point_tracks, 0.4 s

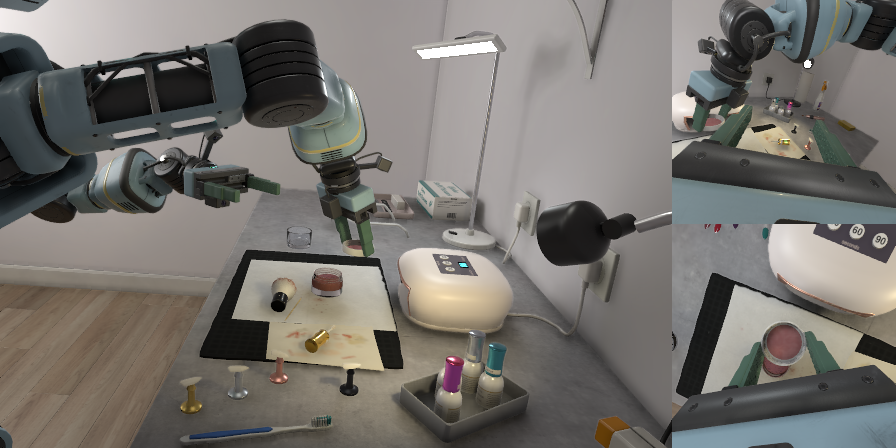R 39 36 1005, 22 86 47, 57 28 -77, 57. L -140 -56 926, 79 23 -58, -61 17 -77, 85. Camera 433, 7 -95 -29
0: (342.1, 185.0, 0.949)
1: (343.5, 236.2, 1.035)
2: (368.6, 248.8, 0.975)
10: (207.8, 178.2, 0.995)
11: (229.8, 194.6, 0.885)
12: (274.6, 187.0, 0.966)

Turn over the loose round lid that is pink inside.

0: (328.4, 160.7, 0.859)
1: (328.6, 219.1, 0.943)
2: (355.8, 229.6, 0.896)
10: (218.2, 180.2, 0.979)
11: (241.9, 197.2, 0.869)
12: (286.4, 189.2, 0.950)
